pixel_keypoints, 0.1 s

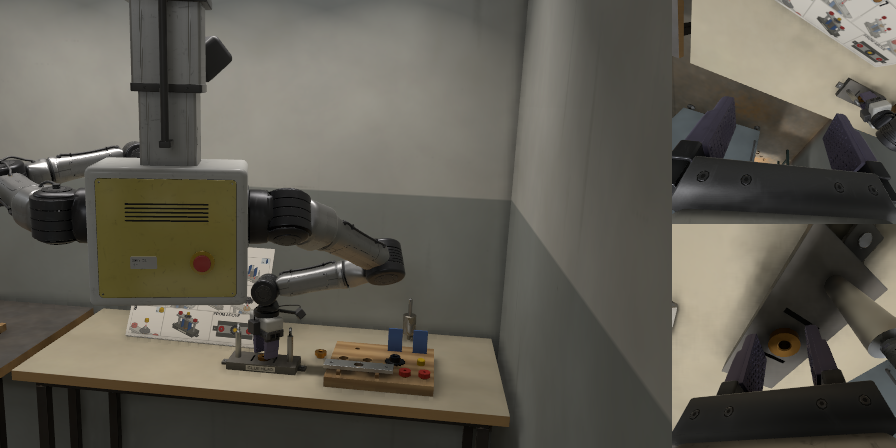R -191 344 1827, -3 98 20, 60 18 -78, 44. L -542 -15 1841, -3 98 20, 99 1 12, 94. Base. Camera 760, 3 -98 -20

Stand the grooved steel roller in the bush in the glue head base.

R431599496 L302426500 B500500500
